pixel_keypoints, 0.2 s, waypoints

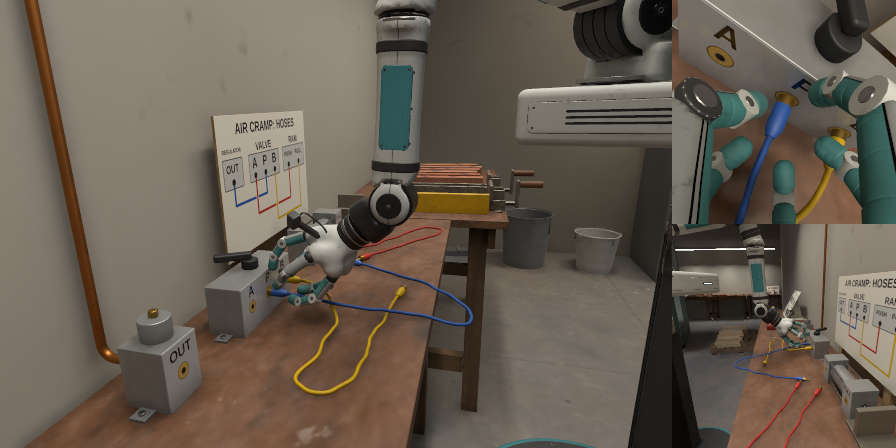R -86 107 798, -71 57 41, 49 -1 87, 49, tips 0 -32 147, 39 -13 149, 19 26 147, -19 27 146, -31 -10 147. Base. Camera 380, -4 -96 -27

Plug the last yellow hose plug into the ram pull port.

R504524487446578498473572499t500500500i494502498m500500500r500500500l500500500 B500500500
